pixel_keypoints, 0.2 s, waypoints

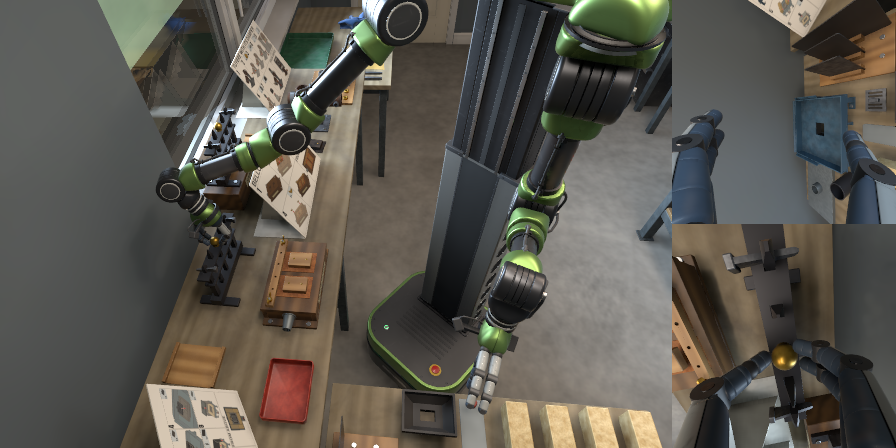R -369 49 1314, -1 63 77, -98 -15 11, 26, tips 0 -22 145, 12 18 145, -12 24 147. L 272 330 849, -34 94 -3, 23 11 97, 126, tips 0 75 145, 12 -74 147, -12 -74 147. Base. Camera 1214, -6 -64 -77

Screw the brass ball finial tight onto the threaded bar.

R373480497384522497372519494t500500500i500498500m500499499 L657663500i500500500m500500500
